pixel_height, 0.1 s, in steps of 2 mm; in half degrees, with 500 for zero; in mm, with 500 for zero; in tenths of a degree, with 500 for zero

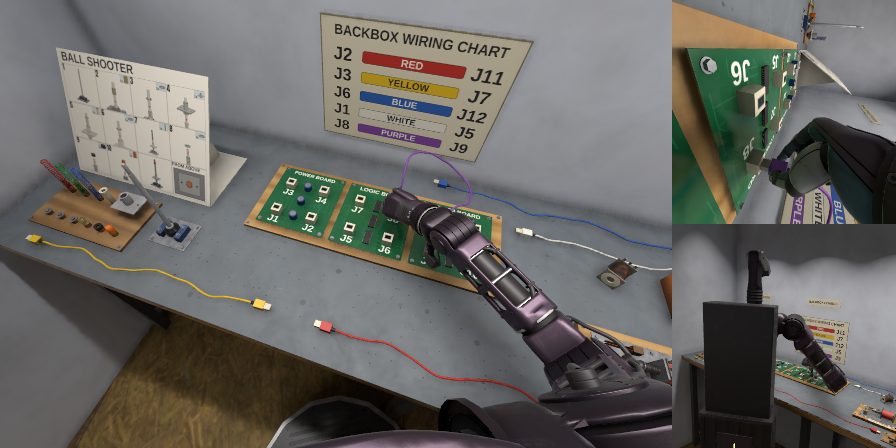R 141 543 456, 19 57 80, -96 -8 28, 5, tips 13 27 104, 13 50 105, 6 38 53, -8 36 47, -18 35 42. Base. Camera 1421, 0 81 59, 100 0 0

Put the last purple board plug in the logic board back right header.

R396203437500503500495t504519493i504480491m500500500r500500500l500500501 B500500500
